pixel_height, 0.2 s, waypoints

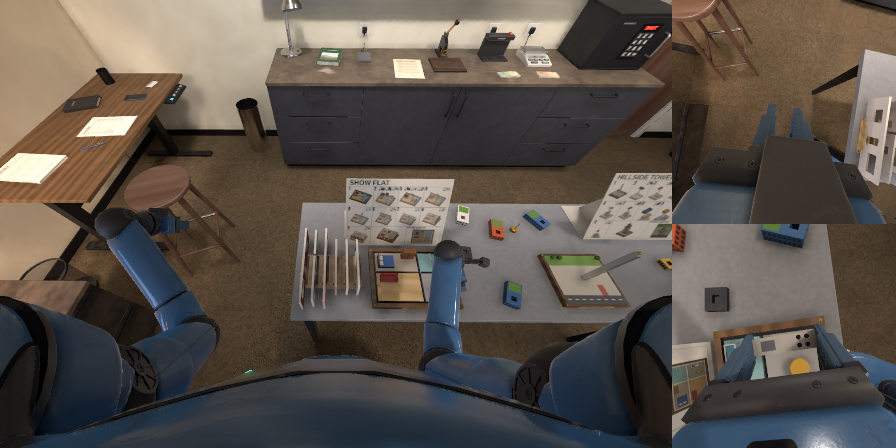R 438 830 330, 49 87 1, 2 0 -100, 79. L -501 649 434, 0 84 54, 100 0 -1, 24. Base. Head 0 56. Camera 951, 0 83 56, 100 0 0

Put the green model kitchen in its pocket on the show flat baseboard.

R452280085501502500491 L179224302 B500500500
